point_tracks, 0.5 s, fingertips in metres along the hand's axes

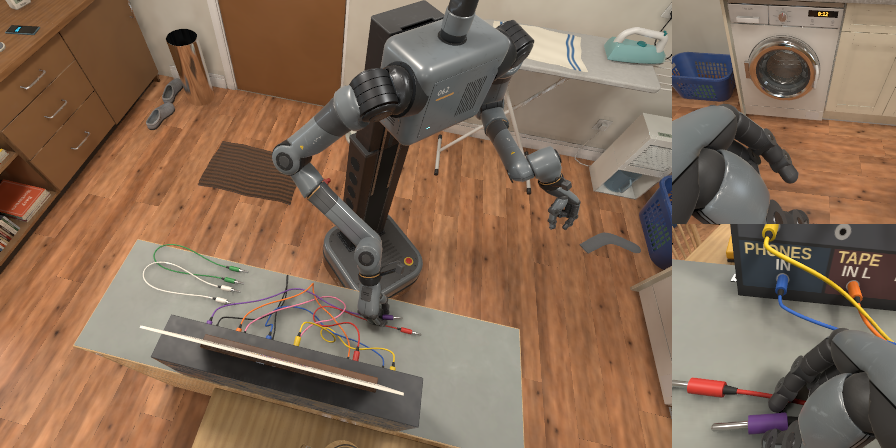R 144 278 1085, 45 56 69, -44 82 -37, 6, tips 17 30 123, 25 61 124, 6 44 75, -13 40 67. L 684 1 1106, -5 91 40, -96 6 -26, 12, tips 17 -27 123, 25 -66 125, 6 -44 75, -13 -40 67. Base. Camera 1076, 5 -52 -85
0: (367.2, 298.7, 1.002)
1: (384.4, 311.4, 1.090)
2: (381.1, 319.2, 1.081)
3 thumb: (0.017, 0.030, 0.123)
4 index: (0.025, 0.061, 0.124)
5 middle: (0.006, 0.044, 0.075)
6 ring: (-0.013, 0.040, 0.067)
10: (569.8, 186.0, 1.058)
11: (553.4, 223.7, 1.102)
12: (561.7, 223.0, 1.110)
13 thumb: (0.017, -0.027, 0.123)
14 index: (0.025, -0.066, 0.125)
15 middle: (0.006, -0.044, 0.075)
16 ring: (-0.013, -0.040, 0.067)
base: (0.000, 0.000, 0.000)

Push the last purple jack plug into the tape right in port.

0: (367.0, 300.1, 1.000)
1: (384.3, 311.4, 1.090)
2: (381.3, 319.6, 1.080)
3 thumb: (0.016, 0.031, 0.124)
4 index: (0.025, 0.063, 0.125)
5 middle: (0.006, 0.043, 0.074)
6 ring: (-0.013, 0.040, 0.066)
10: (569.7, 186.2, 1.057)
11: (553.4, 223.8, 1.102)
12: (561.7, 223.1, 1.110)
13 thumb: (0.017, -0.026, 0.123)
15 middle: (0.006, -0.044, 0.074)
